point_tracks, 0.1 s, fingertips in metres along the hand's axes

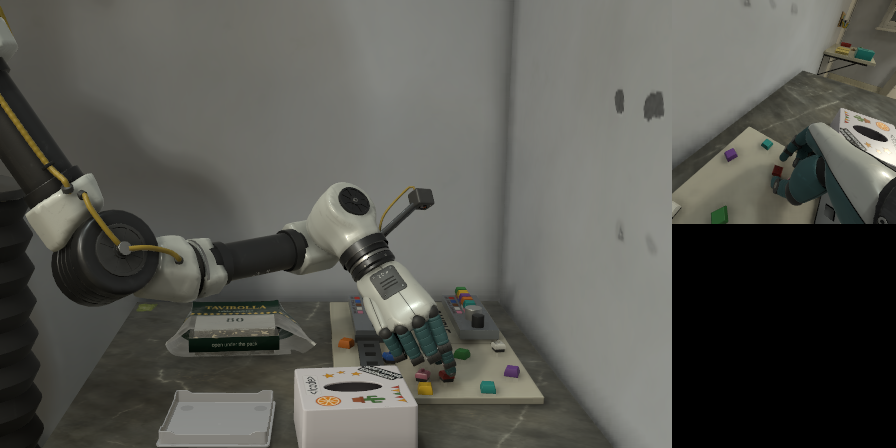R 132 169 1075, 45 85 28, 23 19 -95, 13, tips 14 27 125, 16 67 126, 7 44 74, -10 41 66, -21 39 60. Camera 411, 1 -98 -19
0: (399.9, 279.0, 1.041)
1: (436.7, 354.6, 1.091)
2: (445.9, 363.8, 1.059)
3 thumb: (0.014, 0.027, 0.125)
4 index: (0.016, 0.067, 0.126)
5 middle: (0.007, 0.044, 0.074)
6 ring: (-0.010, 0.041, 0.066)
7 little: (-0.021, 0.039, 0.060)

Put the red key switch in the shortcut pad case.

0: (402.4, 286.3, 1.043)
1: (439.0, 361.4, 1.093)
2: (448.4, 370.9, 1.061)
5 middle: (0.007, 0.044, 0.073)
7 little: (-0.021, 0.039, 0.059)
